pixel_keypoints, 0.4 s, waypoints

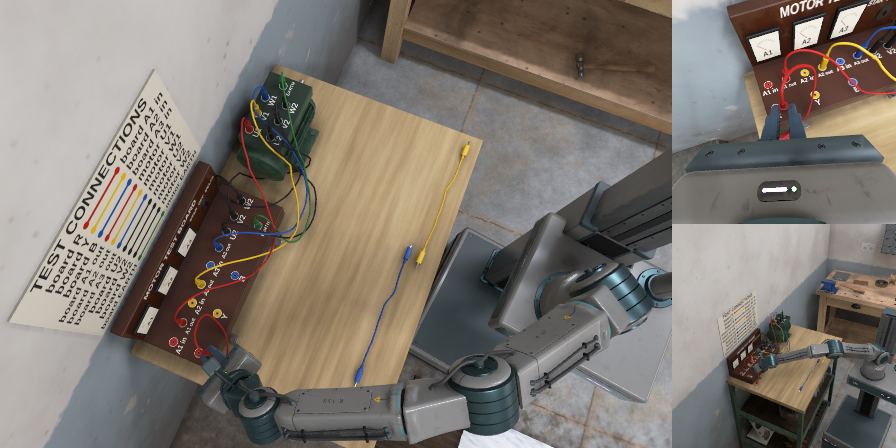R -249 260 1004, -58 -23 78, 61 -77 22, 11. Base. Camera 1171, 2 -27 -96

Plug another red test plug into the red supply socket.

R385736531357702528365687527 B500500500
